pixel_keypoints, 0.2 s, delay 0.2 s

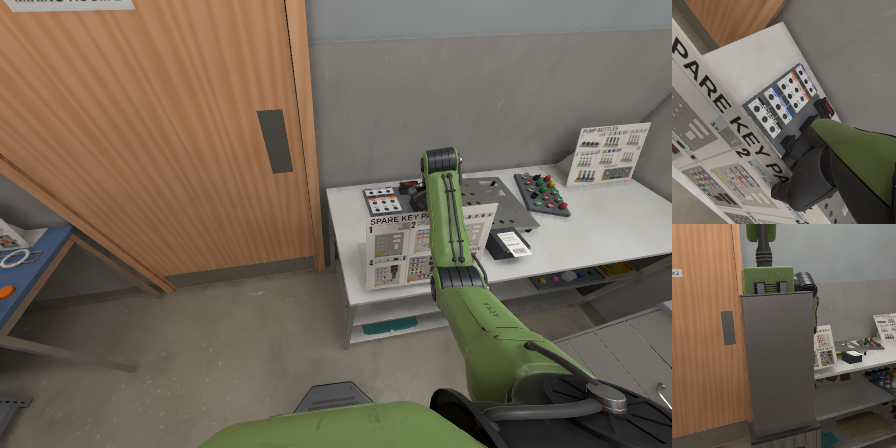R 301 -20 705, 44 80 40, -14 -38 91, 0, tips 17 38 124, 25 52 125, 8 50 125, -10 43 56. Base. Camera 820, 0 -65 -76

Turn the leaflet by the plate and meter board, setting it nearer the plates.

R579441481591493491587488490t501526488i497489496m497488494r500500500 B500500500
